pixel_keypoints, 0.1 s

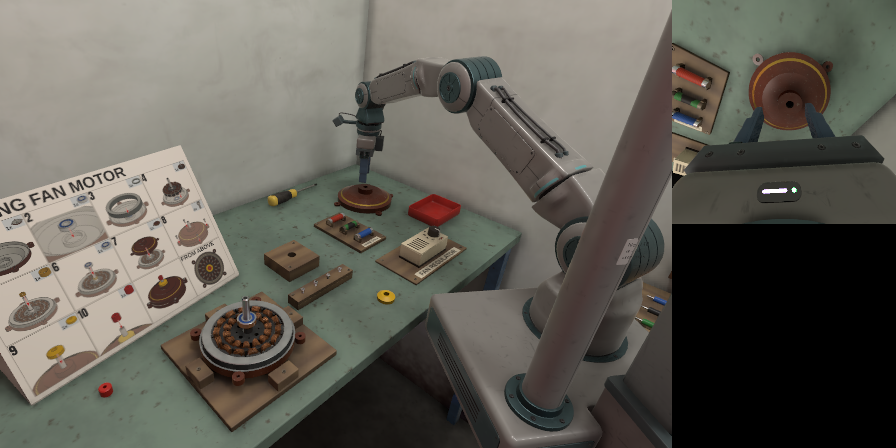R 82 -146 1241, -5 87 50, 18 -48 86, 60. Camera 590, 5 -86 -51

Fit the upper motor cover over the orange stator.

R533371514526438515530422514
